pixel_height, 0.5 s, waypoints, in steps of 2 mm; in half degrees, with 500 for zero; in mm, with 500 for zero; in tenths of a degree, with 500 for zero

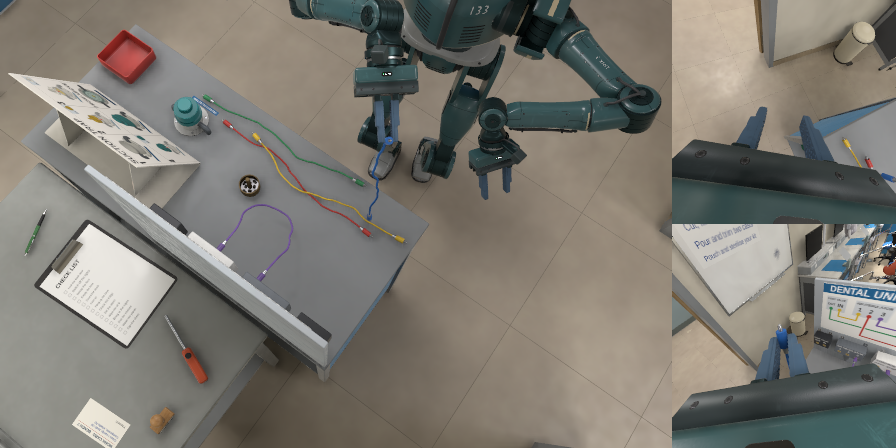R 110 984 474, 6 41 -91, -100 -1 -8, 13. L 415 1371 515, 20 79 -58, -95 1 -32, 47. Base. Camera 2431, 2 95 30, 100 -2 0

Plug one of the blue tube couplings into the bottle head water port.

R387135724500500500488 L495189530 B557579447
